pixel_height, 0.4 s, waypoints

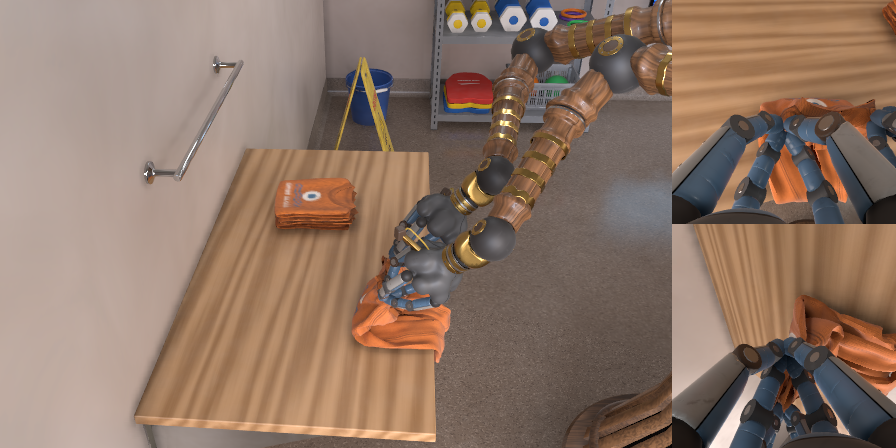R 114 948 1229, -70 71 0, 42 41 -81, 3, tips 0 -9 181, 11 -1 183, -1 13 181, -7 2 182. L 84 947 1093, -64 71 30, -27 -57 77, 0, tips 0 12 179, 12 -2 180, -1 -7 180, -13 -1 179. Base. Camera 1080, -2 57 82, 100 3 0

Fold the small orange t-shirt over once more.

R405256125502499509497t500530479i457501468m501461471r542499469 L396296125501499509500t500475483i464502473m501536471r534502475 B500500500
